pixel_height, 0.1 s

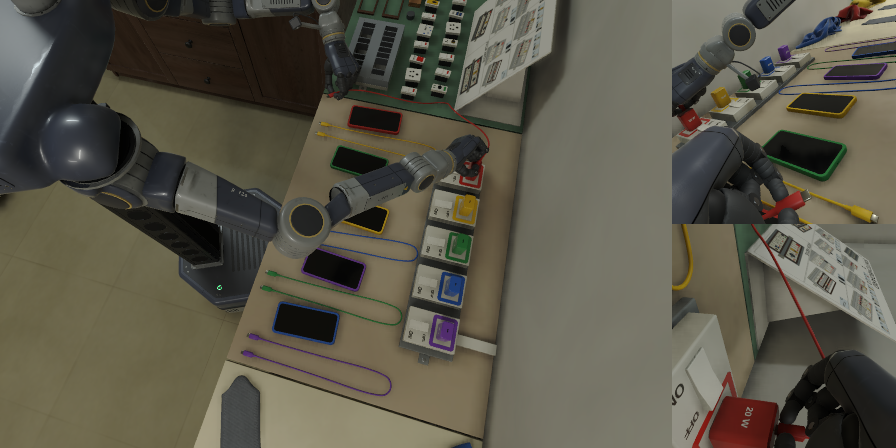R 332 831 477, 79 59 -13, 27 -14 95, 1, tips 15 36 106, 19 58 109, 6 45 62, -10 43 56, -22 42 51. L -34 828 695, -15 91 -39, -54 26 80, 1, tips 19 -34 106, 19 -55 108, 7 -45 62, -10 -43 55, -22 -42 51. Base. Camera 920, -4 93 36, 100 4 0

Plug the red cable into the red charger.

R478165085501503497499t506524484i505477483m500501500r500501499l501500499 L334097091500500500499t501490496i503512492m500500499r500500500l501500499 B500500500
